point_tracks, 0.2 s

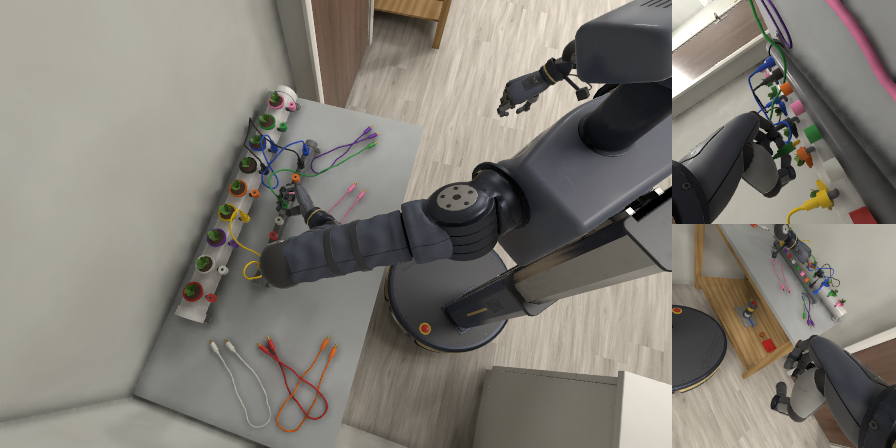R 525 -330 1110, 5 32 94, -98 22 -2, 12, tips 18 28 107, 18 66 108, 6 44 74, -10 41 66, -21 39 60. L -178 -75 1096, -97 -5 26, -13 94 -32, 1, tips 19 -34 107, 19 -56 106, 7 -45 63, -10 -43 56, -22 -42 51. Base. Camera 1106, -5 -33 -94
0: (527.2, 86.1, 0.996)
1: (514.8, 111.9, 1.110)
2: (504.7, 114.2, 1.109)
3: (0.018, 0.028, 0.107)
4: (0.018, 0.066, 0.108)
5: (0.006, 0.044, 0.074)
6: (-0.010, 0.041, 0.066)
7: (-0.021, 0.039, 0.060)
10: (313.2, 198.9, 1.065)
11: (274.2, 200.9, 1.093)
12: (275.5, 194.3, 1.100)
13: (0.019, -0.034, 0.107)
14: (0.019, -0.056, 0.106)
15: (0.007, -0.045, 0.063)
16: (-0.010, -0.043, 0.056)
17: (-0.022, -0.042, 0.051)
base: (0.000, 0.000, 0.000)

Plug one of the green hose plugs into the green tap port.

0: (527.2, 86.0, 0.996)
1: (514.8, 111.9, 1.110)
2: (504.7, 114.1, 1.109)
10: (313.4, 199.4, 1.069)
11: (274.5, 201.2, 1.097)
12: (275.7, 195.0, 1.103)
13: (0.021, -0.052, 0.096)
14: (0.023, -0.041, 0.097)
